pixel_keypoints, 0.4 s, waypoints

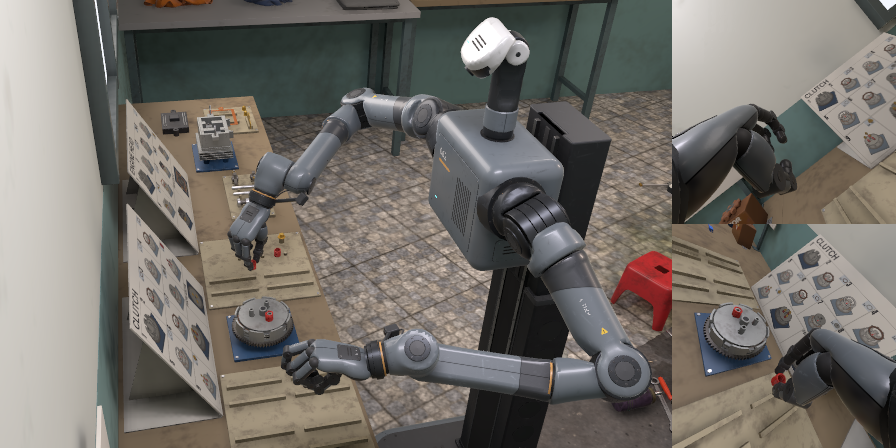R -199 87 1750, -3 83 55, -61 42 -67, 4, tips 16 31 124, 25 59 126, 6 44 64, -13 42 57. L -70 276 1308, -68 63 37, 73 54 42, 13, tips 17 -26 108, 26 -67 110, 6 -44 75, -13 -40 67. Base. Camera 1154, 4 -83 -55

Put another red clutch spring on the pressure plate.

R411520449416583450412589451t502509498i499491497m500500500r500500501 L506674500466738500452726500t500500500i500500500m500500500r500500499
